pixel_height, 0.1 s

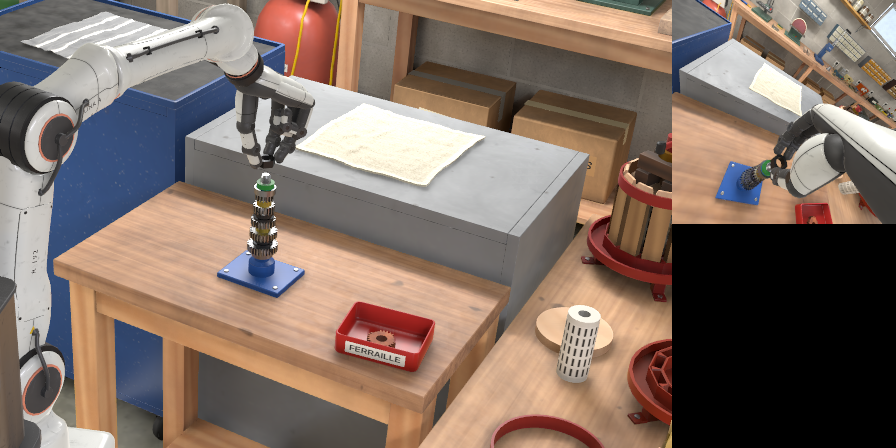R -62 836 1783, 1 100 2, 66 -2 75, 24, tips 21 42 176, 34 86 178, 9 88 177, -14 60 80, -31 59 72. Camera 1088, 3 48 88, 100 -7 0

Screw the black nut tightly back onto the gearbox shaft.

R265156244500500500485t502518495i498491497m500494498r500500500l501500500
